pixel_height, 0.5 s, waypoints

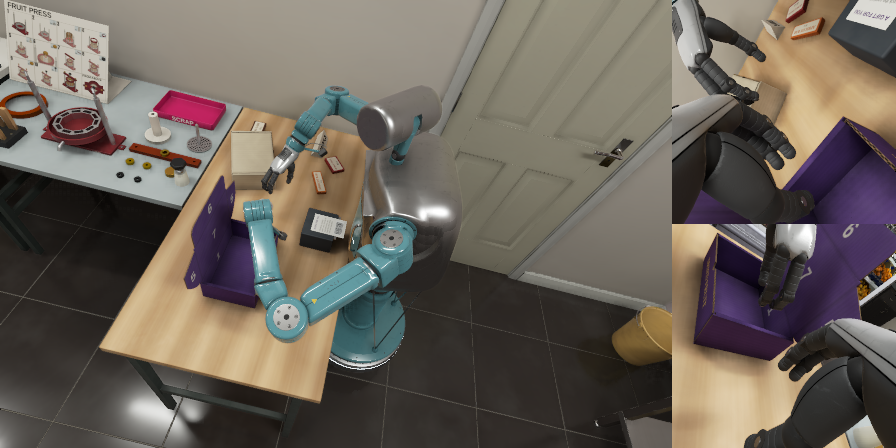R -40 926 887, -6 100 -7, -70 -9 -71, 69, tips 15 5 125, 22 89 125, 4 89 125. L -92 935 716, -25 97 5, -18 0 -98, 35, tips 15 -22 124, 22 -72 125, 4 -72 125. Base. Camera 1070, 13 77 62, 99 -16 0

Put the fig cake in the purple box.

R278181142500503500512t500492500i499508500m500508500 L256223135500500500499t500500501i501500500m500501499 B500500500
